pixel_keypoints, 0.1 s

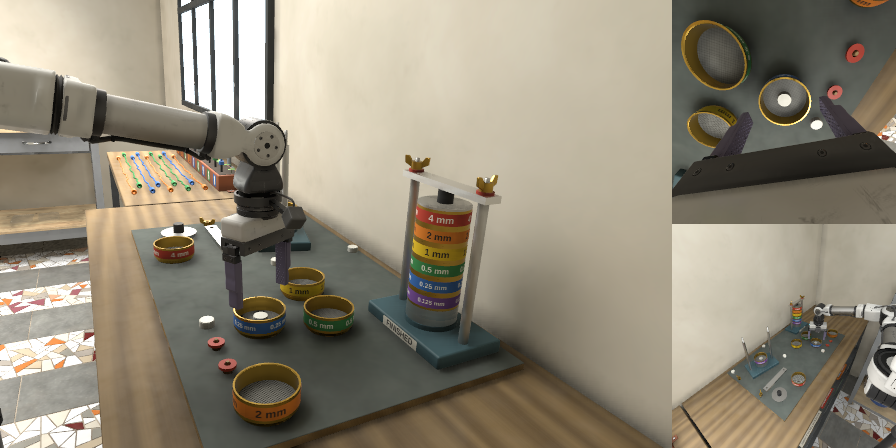R -117 98 734, -3 95 30, -55 23 -80, 94. Base. Camera 1264, 5 -95 -30

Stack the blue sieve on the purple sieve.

R424486500447580501398617502
